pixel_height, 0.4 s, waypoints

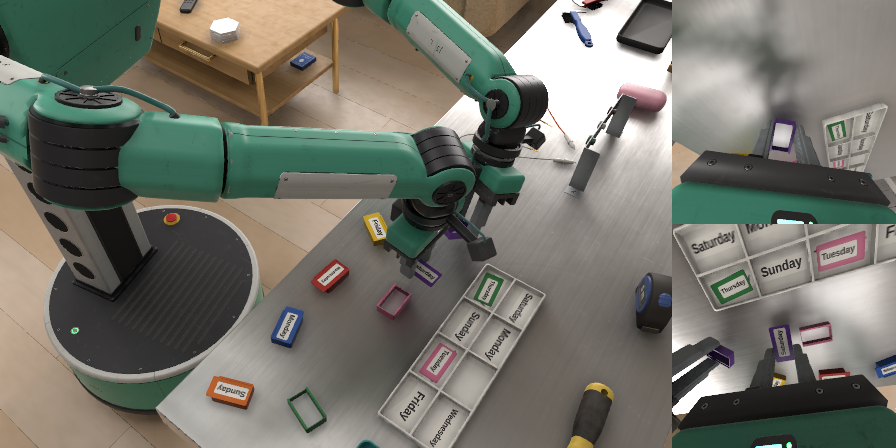R 107 678 508, -2 100 9, -67 6 -74, 27. L 193 699 593, -21 94 -27, 41 -16 -90, 30. Camera 727, -1 76 65, 100 1 0

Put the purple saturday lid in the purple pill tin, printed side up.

R452306053520564501498 L464225029500500500493
